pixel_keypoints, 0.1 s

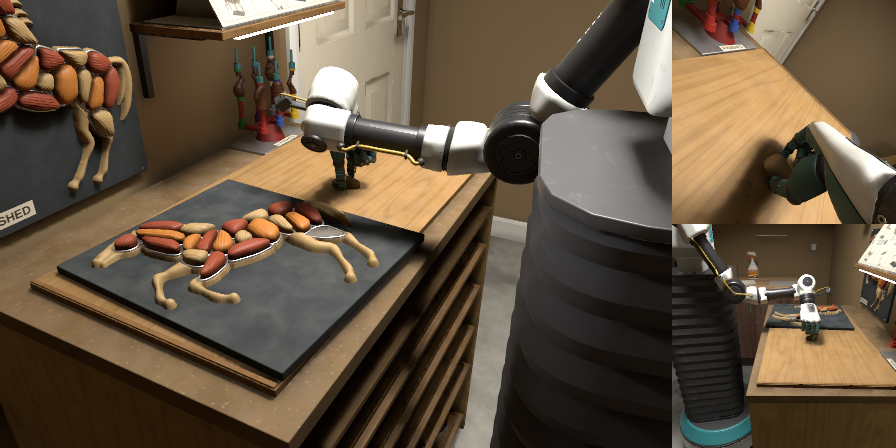R 21 -88 1096, 1 88 48, 37 -45 82, 16, tips 15 25 124, 15 69 125, 6 44 72, -10 40 64, -21 39 57. Base. Camera 471, -1 -88 -47

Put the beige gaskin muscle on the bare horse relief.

R510338497508431502512424491t500513497i501490498m500500497r500500497l501500498 B500500500
